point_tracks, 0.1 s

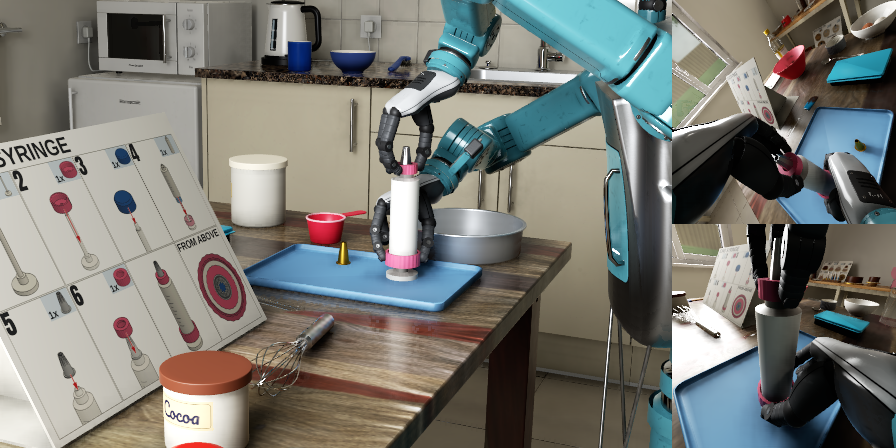R 98 44 1514, -2 91 -41, -100 -2 -1, 30, tips 16 15 125, 17 75 125, 6 45 63. L 103 -89 1477, -3 97 23, 80 -12 59, 34, tips 15 -22 124, 21 -71 125, 4 -72 125. Base. Camera 429, 1 -97 -23
0: (399.6, 180.7, 1.563)
1: (417.0, 252.8, 1.514)
2: (384.0, 252.1, 1.514)
3: (0.016, 0.015, 0.125)
4: (0.017, 0.075, 0.125)
5: (0.006, 0.045, 0.063)
10: (408.6, 79.8, 1.450)
11: (419.0, 160.7, 1.493)
12: (391.0, 163.9, 1.462)
13: (0.015, -0.022, 0.124)
14: (0.021, -0.071, 0.125)
15: (0.004, -0.072, 0.125)
base: (0.000, 0.000, 0.000)

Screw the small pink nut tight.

0: (399.5, 182.0, 1.563)
1: (411.8, 254.0, 1.514)
2: (389.0, 253.6, 1.514)
3: (0.017, 0.043, 0.118)
4: (0.019, 0.049, 0.118)
10: (408.5, 80.3, 1.451)
11: (413.2, 161.7, 1.489)
12: (397.3, 163.9, 1.467)
13: (0.015, -0.026, 0.123)
14: (0.021, -0.069, 0.124)
15: (0.004, -0.071, 0.125)
